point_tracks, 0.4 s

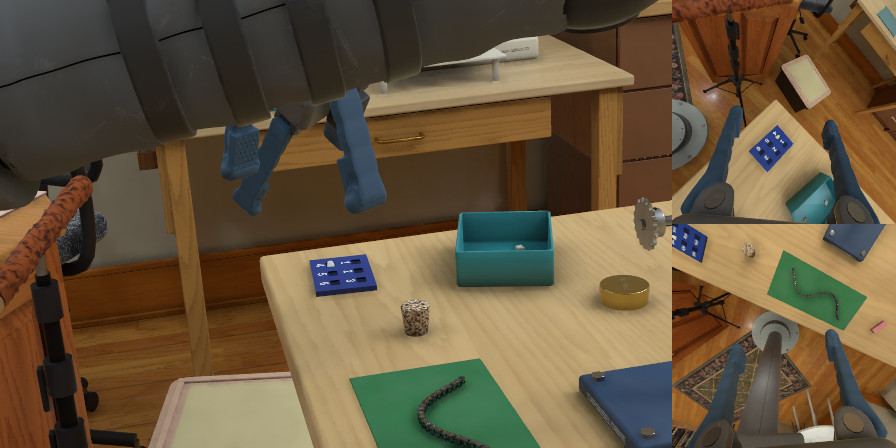R -28 -35 842, 7 94 34, 70 20 -69, 124. L -44 -60 1182, -24 54 80, 67 -51 54, 124. Camera 468, -8 -94 -34
0: (283.6, 17.3, 0.801)
1: (237.0, 161.7, 0.891)
2: (366.8, 193.9, 0.792)
10: (318.8, 93.6, 1.086)
11: (338.3, 134.1, 1.221)
12: (244.6, 200.1, 1.143)

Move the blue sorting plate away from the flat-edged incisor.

0: (283.7, 17.3, 0.801)
1: (237.1, 161.7, 0.891)
2: (366.9, 194.0, 0.792)
10: (335.6, 122.6, 1.065)
11: (375.9, 157.8, 1.195)
12: (255.5, 206.2, 1.147)
